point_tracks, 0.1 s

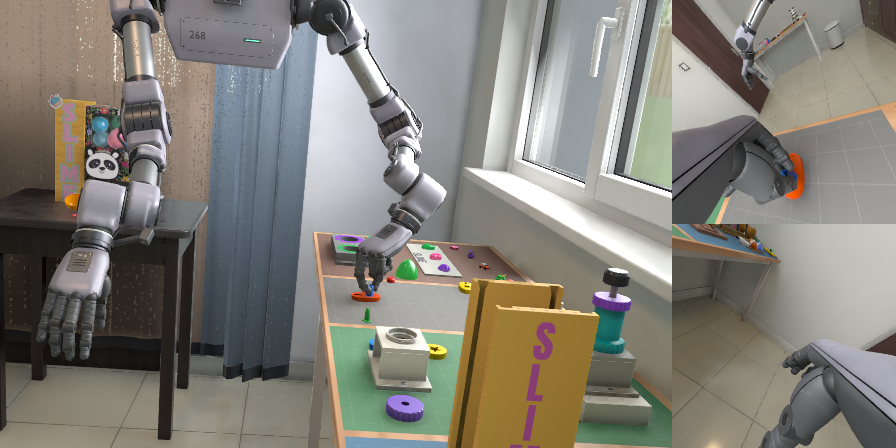R -396 180 1038, -10 97 22, 5 23 -97, 96, tips 15 -12 123, 26 105 124, 5 106 125, -16 106 122, -40 102 103. L 72 129 1358, -11 97 20, 83 -3 56, 6, tips 15 -36 125, 21 -56 126, 5 -58 126, -12 -42 56, -28 -39 52. Base. Camera 450, 10 -97 -22
0: (89.0, 263.4, 1.011)
1: (99.1, 321.3, 1.094)
2: (76.1, 350.0, 0.982)
3: (0.015, -0.012, 0.123)
4: (0.026, 0.105, 0.124)
5: (0.005, 0.106, 0.125)
6: (-0.016, 0.106, 0.122)
7: (-0.040, 0.102, 0.103)
10: (375.9, 228.7, 1.334)
11: (374.1, 283.7, 1.365)
12: (364.2, 284.7, 1.350)
13: (0.015, -0.036, 0.125)
14: (0.021, -0.056, 0.126)
15: (0.005, -0.058, 0.126)
16: (-0.012, -0.042, 0.056)
17: (-0.028, -0.039, 0.052)
base: (0.000, 0.000, 0.000)

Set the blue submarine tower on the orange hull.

0: (89.0, 263.5, 1.012)
1: (99.0, 321.4, 1.095)
2: (76.0, 350.1, 0.982)
10: (375.9, 229.1, 1.334)
11: (374.2, 284.1, 1.366)
12: (363.9, 285.1, 1.350)
13: (0.015, -0.035, 0.125)
14: (0.021, -0.057, 0.126)
15: (0.005, -0.059, 0.126)
17: (-0.027, -0.039, 0.052)
